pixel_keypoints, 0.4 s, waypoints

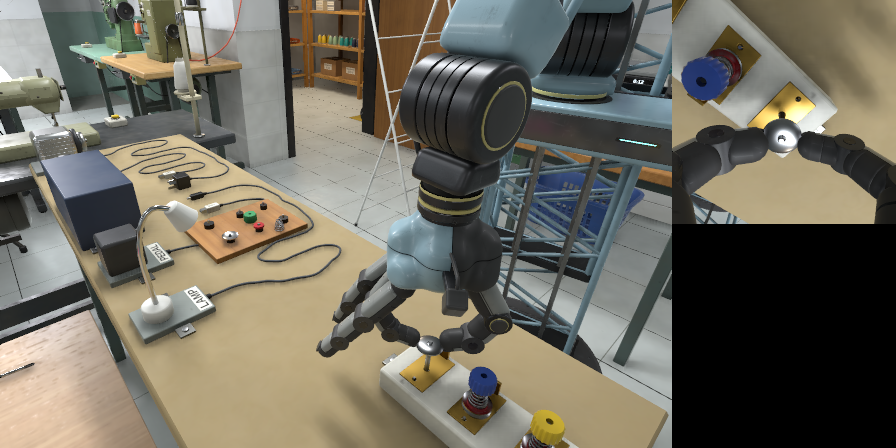R 110 141 487, 0 87 49, -99 -8 15, 21, tips 0 -24 158, 30 117 164, 0 21 160, -30 109 168. Camera 438, 0 -87 -49

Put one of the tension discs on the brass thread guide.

R602558507601684508579679504t500503499i500500500m500495498r500500500
